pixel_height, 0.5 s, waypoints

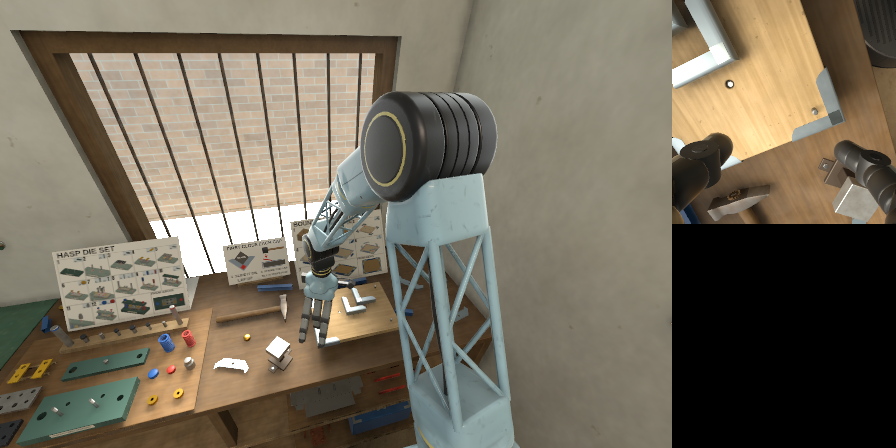R -43 719 564, 0 100 0, -23 0 -97, 89, tips 0 -57 176, 30 125 157, 0 55 178, -30 123 158. Base. Head -12 33. Camera 869, 0 55 83, 100 0 0

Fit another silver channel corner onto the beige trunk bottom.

R342304152500575499501t500500500i500500500m500500500r500502499 B500500500
